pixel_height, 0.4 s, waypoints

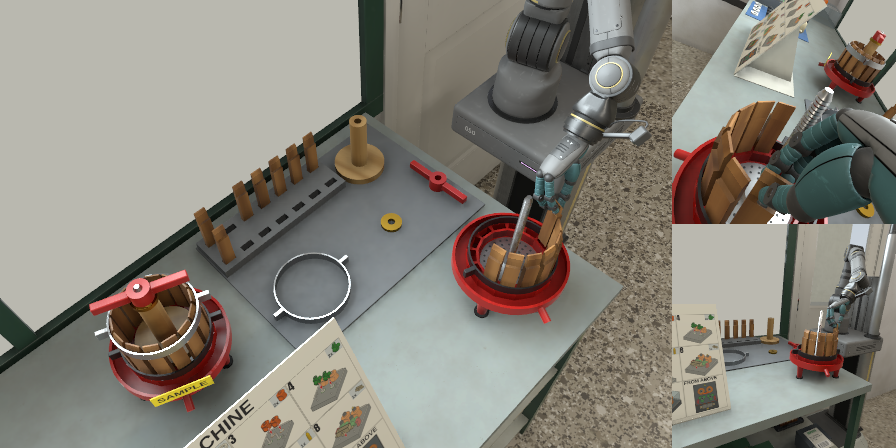R 324 826 637, 10 94 -32, -93 -3 -37, 1, tips 13 33 105, 20 47 105, 6 47 105. Base. Camera 1024, -5 80 59, 100 6 0

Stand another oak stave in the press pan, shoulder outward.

R555205194501501499499t501512495i499495498m499495498 B500500500
